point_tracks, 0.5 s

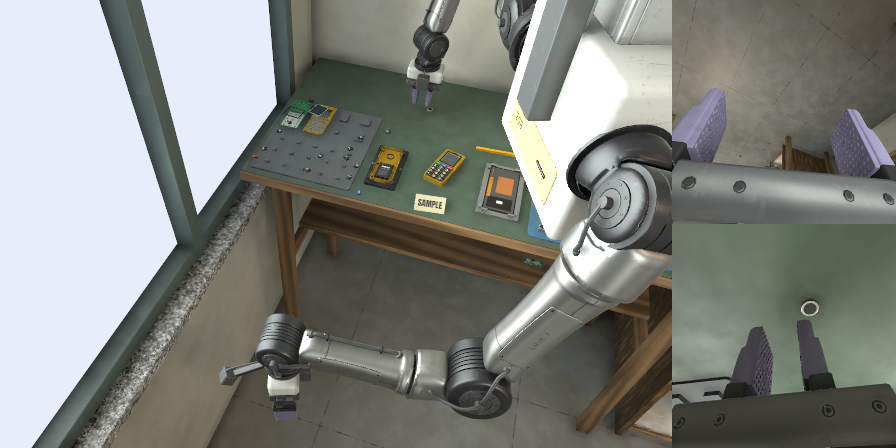R 244 -356 1519, -1 67 75, 95 25 -21, 25. L -94 314 1026, -1 67 74, -4 -74 67, 94. Base. Camera 1787, 1 -67 -74
0: (427.1, 59.1, 1.429)
1: (413.3, 95.4, 1.523)
2: (429.0, 98.6, 1.514)
10: (282.0, 356.8, 0.937)
11: (286.6, 360.1, 1.064)
12: (285.1, 416.6, 0.988)
base: (0.000, 0.000, 0.000)

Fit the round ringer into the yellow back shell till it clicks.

0: (437.1, 61.6, 1.436)
1: (422.6, 97.6, 1.530)
2: (438.5, 100.9, 1.521)
10: (282.1, 356.8, 0.937)
11: (286.7, 360.1, 1.064)
12: (285.2, 416.7, 0.988)
